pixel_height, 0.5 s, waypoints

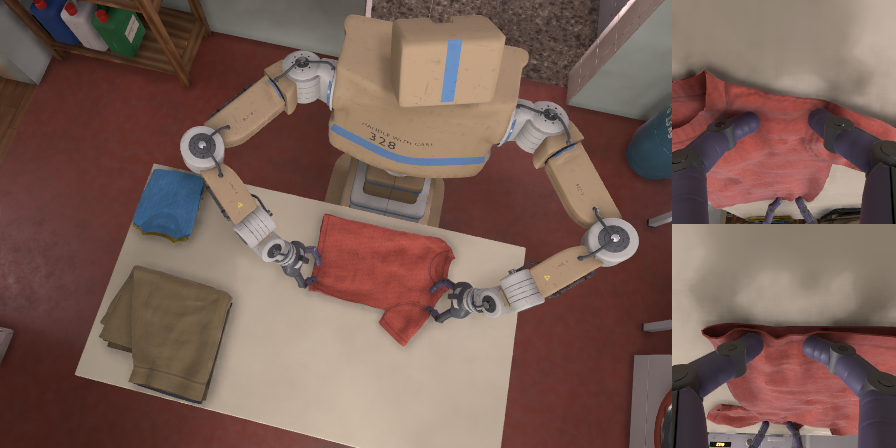R -51 1248 222, 46 88 -11, 24 0 97, 28, tips 0 -23 145, 0 21 145. L 268 1247 142, -46 88 11, -24 0 -97, 35, tips 0 26 146, 0 -26 147. Base. Camera 1263, 0 96 27, 100 0 0

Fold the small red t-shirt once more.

R314269013500500500480t500512498i500486497 L431298014500500500493t500495500i500505500 B500500500
